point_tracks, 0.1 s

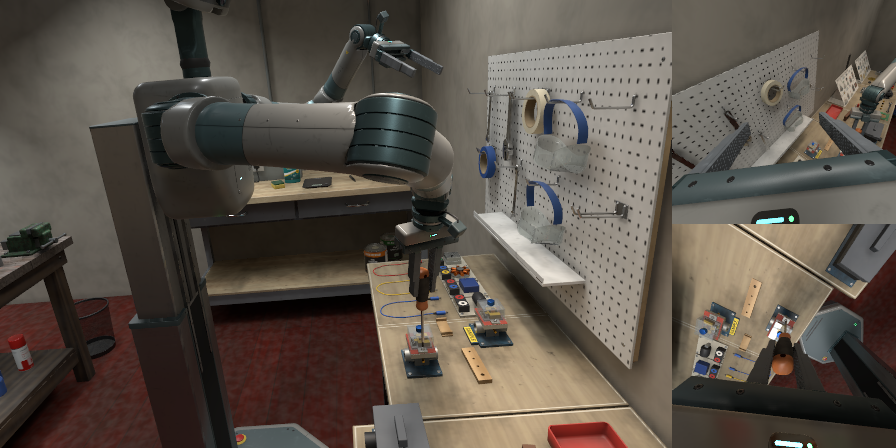R 195 143 995, 3 87 49, -94 19 -29, 32. L 259 -445 1279, 67 58 -47, -70 28 -65, 128. Base. Camera 700, -9 -94 -32
0: (425.3, 241.4, 0.936)
1: (431.5, 283.9, 1.002)
2: (411.0, 289.3, 0.987)
10: (394.0, 53.2, 1.335)
11: (409.1, 71.2, 1.231)
12: (438.2, 68.4, 1.328)
base: (0.000, 0.000, 0.000)

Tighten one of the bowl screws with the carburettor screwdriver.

0: (430.1, 239.5, 0.943)
1: (426.5, 282.1, 1.012)
2: (417.0, 290.0, 0.981)
10: (394.0, 53.3, 1.336)
11: (409.0, 71.3, 1.231)
12: (438.2, 68.4, 1.328)
